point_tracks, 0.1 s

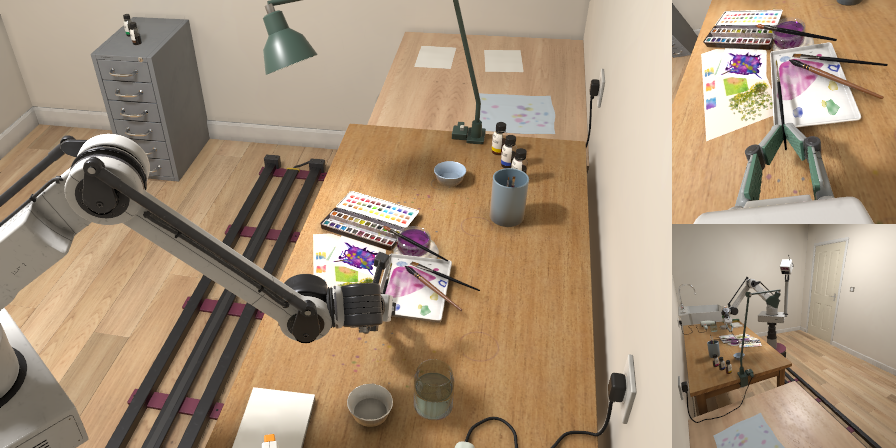R 93 178 1551, 19 13 97, 98 8 -20, 4. Base. Camera 1883, -5 -79 -61
0: (370.5, 305.6, 1.435)
1: (373.1, 306.0, 1.554)
2: (384.1, 307.2, 1.549)
base: (0.000, 0.000, 0.000)

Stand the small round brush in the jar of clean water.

0: (369.0, 296.6, 1.394)
1: (377.3, 299.8, 1.511)
2: (386.8, 299.4, 1.505)
